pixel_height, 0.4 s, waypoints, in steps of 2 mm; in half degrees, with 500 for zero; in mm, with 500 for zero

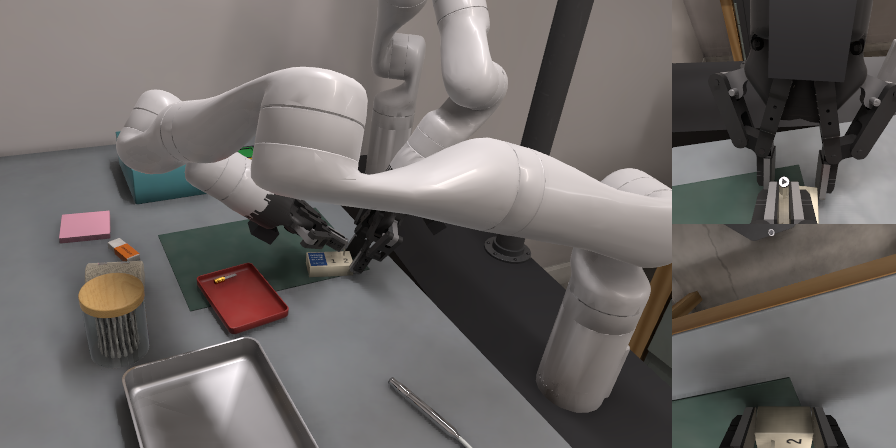R 76 512 769, -44 89 -8, 17 0 -99, 39. L 29 486 766, 77 60 23, 28 0 -96, 7. Camera 1345, 4 52 86, 100 -8 0

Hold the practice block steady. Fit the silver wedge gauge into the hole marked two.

R358251417500500500490 L329241425500500500493
